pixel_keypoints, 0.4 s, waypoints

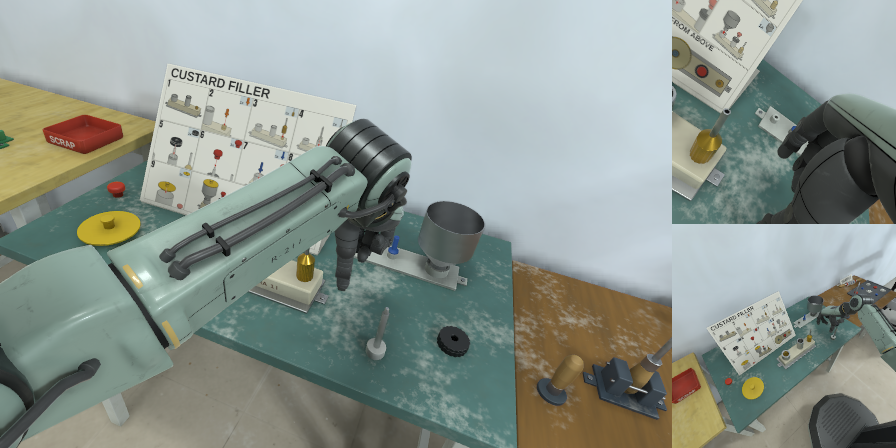R 27 59 610, -12 81 58, 35 -51 78, 51, tips 19 12 151, 27 103 153, 7 62 129, -14 49 79. Camera 545, 11 -81 -58

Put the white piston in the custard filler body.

R528458500505584479526526519t501475497i492521496m501491460r500500500
